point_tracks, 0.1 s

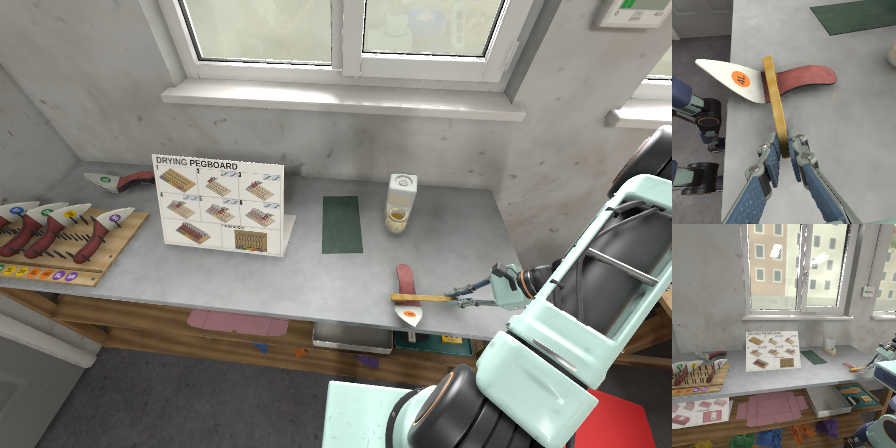R 334 212 779, -63 36 69, 6 -86 51, 13. Base. Head 6 49. Camera 763, 0 -66 -75
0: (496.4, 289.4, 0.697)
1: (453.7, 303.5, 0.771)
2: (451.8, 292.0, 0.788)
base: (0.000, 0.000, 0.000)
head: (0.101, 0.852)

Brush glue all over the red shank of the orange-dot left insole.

0: (502.3, 289.7, 0.697)
1: (459.1, 303.4, 0.772)
2: (457.3, 293.1, 0.787)
head: (0.098, 0.850)
